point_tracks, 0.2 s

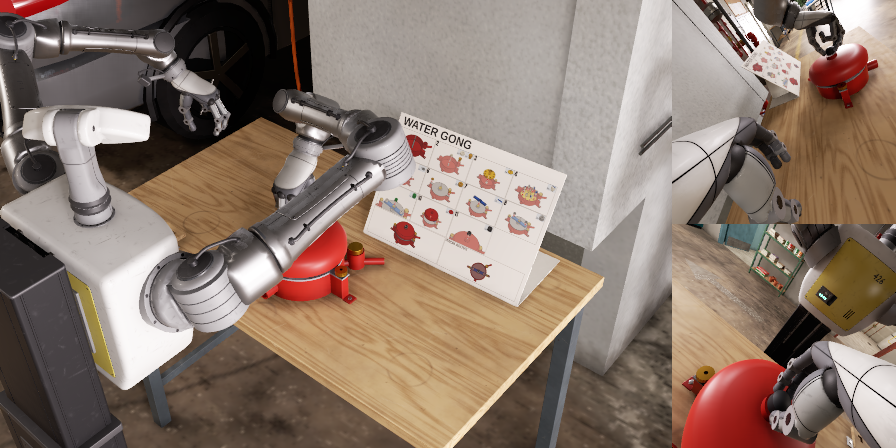R -80 -10 1823, 4 79 62, -60 51 -61, 21, tips 16 32 134, 27 69 136, 7 69 135, -11 44 65. L -327 -240 2088, 3 78 62, -98 -11 19, 49, tips 13 -18 134, 25 -84 135, 7 -83 135, -11 -43 71. Base. Camera 1273, -3 -78 -62
0: (294.3, 172.8, 1.749)
1: (304.1, 213.4, 1.836)
2: (292.2, 223.1, 1.811)
3: (0.016, 0.032, 0.134)
4: (0.027, 0.069, 0.136)
5: (0.007, 0.069, 0.135)
6: (-0.011, 0.044, 0.065)
10: (197.2, 83.9, 2.014)
11: (190.6, 125.5, 2.095)
12: (216.9, 127.8, 2.081)
13: (0.013, -0.018, 0.134)
14: (0.025, -0.084, 0.135)
15: (0.007, -0.083, 0.135)
16: (-0.011, -0.043, 0.071)
base: (0.000, 0.000, 0.000)

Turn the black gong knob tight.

0: (295.2, 173.2, 1.748)
1: (304.5, 216.6, 1.827)
2: (293.3, 220.2, 1.818)
3: (0.017, 0.053, 0.127)
4: (0.024, 0.057, 0.132)
5: (0.006, 0.059, 0.131)
6: (-0.011, 0.045, 0.062)
10: (197.1, 83.8, 2.014)
11: (190.6, 125.4, 2.095)
12: (216.9, 127.7, 2.082)
13: (0.014, -0.018, 0.134)
14: (0.026, -0.084, 0.135)
15: (0.007, -0.084, 0.135)
